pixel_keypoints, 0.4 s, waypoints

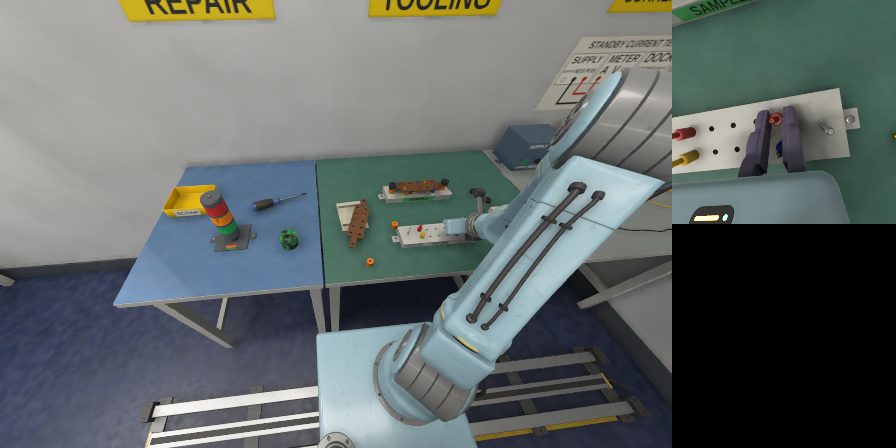R 383 2 712, -7 -1 100, 99 -8 7, 14. Base. Camera 585, 0 -64 -77

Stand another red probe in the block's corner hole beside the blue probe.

R647498496613499496627497497 B500500500
